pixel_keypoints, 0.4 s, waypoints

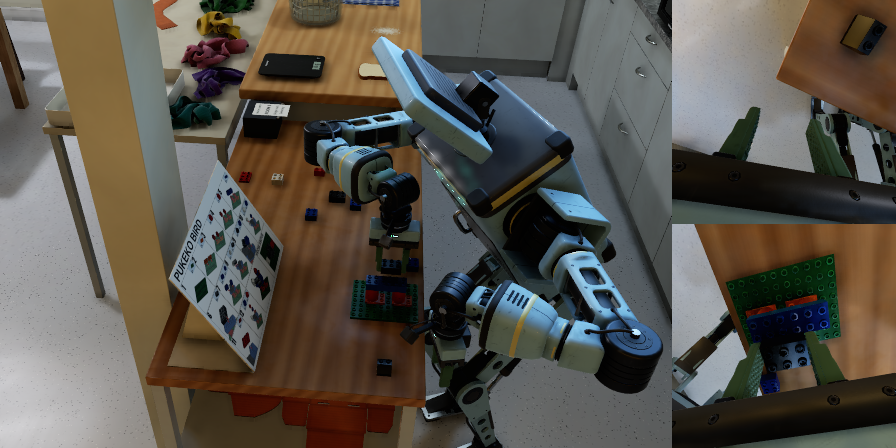R 130 98 1581, -2 81 59, -100 -7 6, 46. L 215 298 1384, -1 79 62, -11 -62 78, 52. Base. Camera 1164, 1 -78 -62

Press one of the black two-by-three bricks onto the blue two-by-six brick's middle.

R557508498566568501542565501 L610655500 B500500500
